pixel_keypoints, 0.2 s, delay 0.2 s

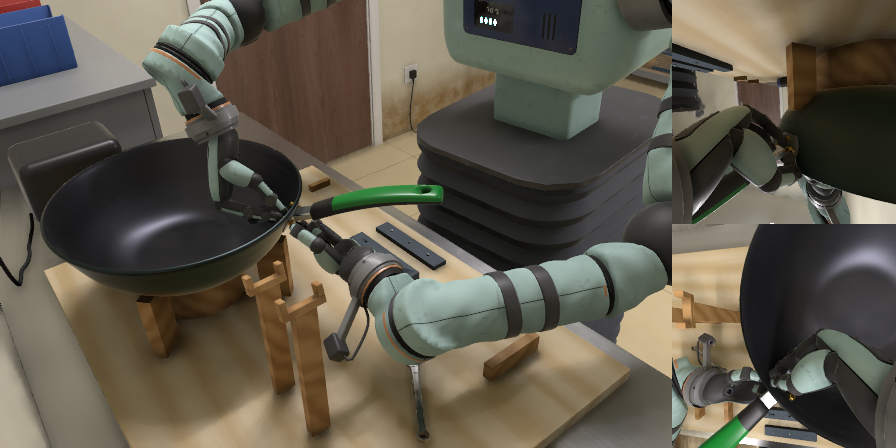R -71 -13 714, 86 51 -4, -45 79 42, 0, tips 11 34 104, 17 40 105, 3 39 104. L -53 -3 718, -81 -59 2, -10 10 -99, 6, tips 14 -26 91, 15 -52 91, 5 -37 61. Base. Camera 1397, -7 -83 -56

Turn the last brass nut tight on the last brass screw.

R357409500446472499437496502t502507498i499497499m500500500 L535584502453497505457495496t500495500i500505500m500500501 B500500500
